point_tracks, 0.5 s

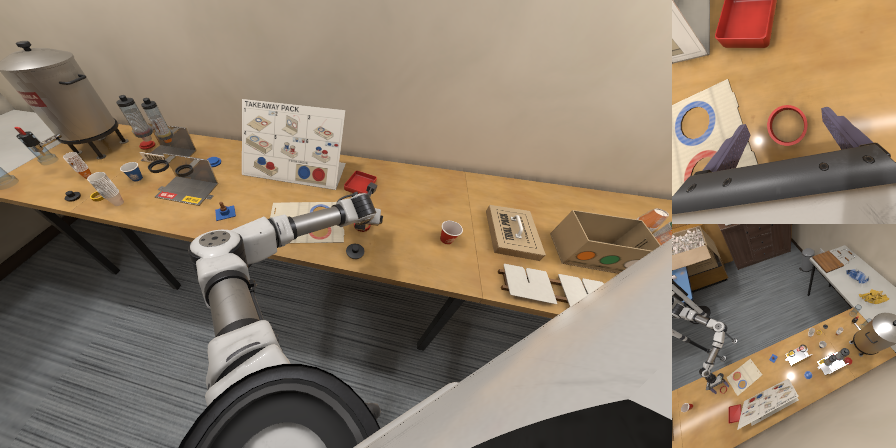R 92 -16 906, 11 11 99, 98 14 -13, 101. Base. Camera 702, 0 -67 -74
0: (360.7, 213.2, 0.787)
1: (344.2, 215.9, 0.913)
2: (378.6, 220.7, 0.898)
base: (0.000, 0.000, 0.000)

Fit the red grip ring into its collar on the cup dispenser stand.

0: (360.6, 215.9, 0.808)
1: (347.6, 218.5, 0.933)
2: (374.9, 222.4, 0.920)
